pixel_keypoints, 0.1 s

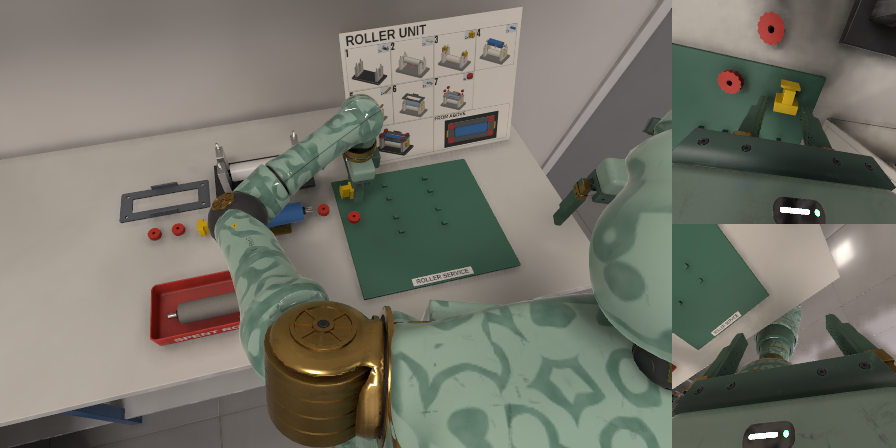R 424 -3 612, -1 53 85, 99 14 -8, 110. L 44 -82 868, -1 53 85, -20 -83 52, 46. Base. Camera 1584, 0 -53 -85

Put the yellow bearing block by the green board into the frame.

R813424500 L521395507515432506521465506 B500500500
